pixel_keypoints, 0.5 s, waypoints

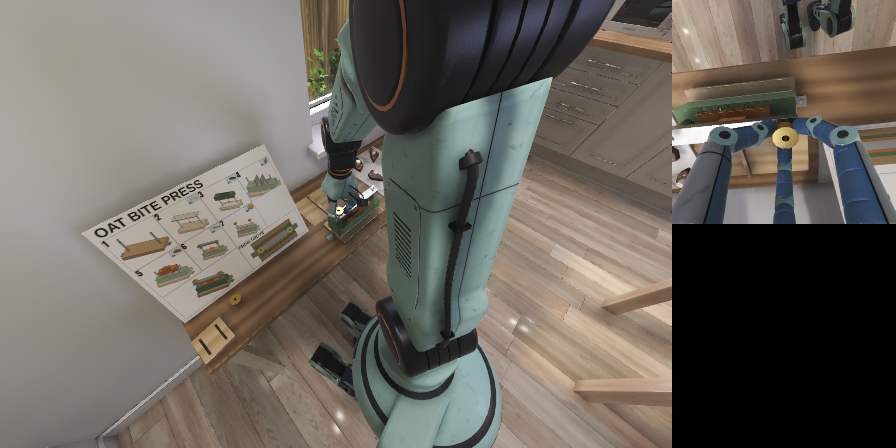R 9 -40 668, -1 59 81, -99 10 -8, 23, tips 0 -19 146, 18 9 146, -16 10 146. Base. Camera 628, 0 -59 -81

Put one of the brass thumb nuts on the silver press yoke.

R503435498505484486500476511t500510495i483493491m514491492 B500500500
